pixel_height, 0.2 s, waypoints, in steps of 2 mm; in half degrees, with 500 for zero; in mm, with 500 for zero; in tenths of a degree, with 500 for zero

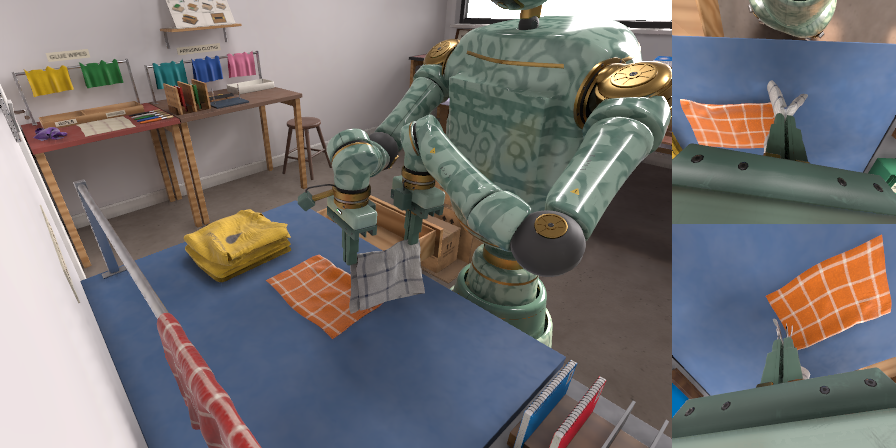R 9 451 652, -4 100 -2, -45 0 89, 2. L 139 449 714, -6 100 -3, 47 0 -89, 2. Base. Camera 1376, -2 50 87, 100 4 0

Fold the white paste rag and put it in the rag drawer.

R348256462500500499498 L410237463500500500498 B482475300
